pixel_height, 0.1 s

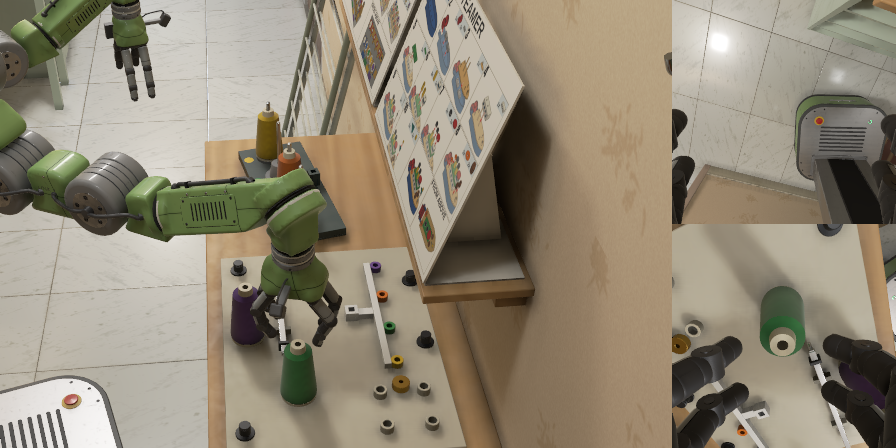R -44 988 1025, 2 99 12, -97 -1 23, 54, tips 19 -35 146, 18 35 147, -18 35 147, -18 -35 146. L -423 1016 1821, 0 100 0, 38 0 -92, 126, tips 18 74 147, 18 -74 147, -18 -74 147, -18 74 147. Base. Camera 1144, 1 61 79, 100 -1 0

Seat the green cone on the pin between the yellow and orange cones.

R297332144499499500500t500499500i500500500m500500500r500499499 L134076127500500500500 B500500500
